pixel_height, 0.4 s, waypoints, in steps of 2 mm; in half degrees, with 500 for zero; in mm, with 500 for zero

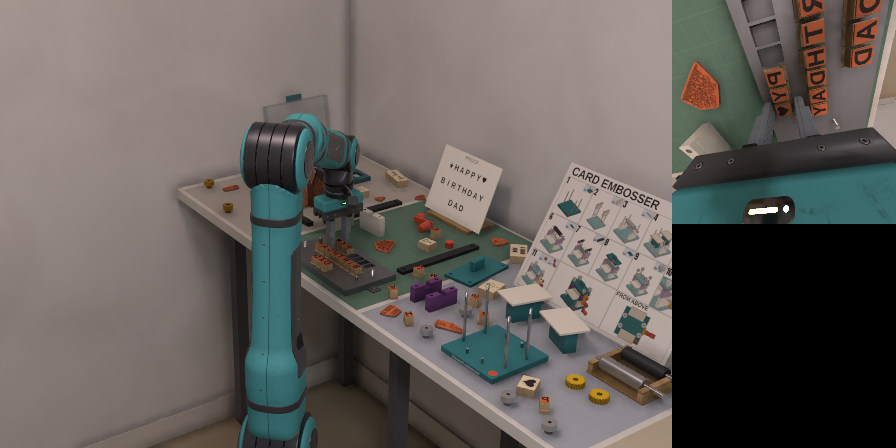R 10 1075 2271, 0 100 0, -82 0 -57, 29. Camera 1904, 0 41 91, 100 0 0

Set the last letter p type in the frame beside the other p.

R338232426500500500505
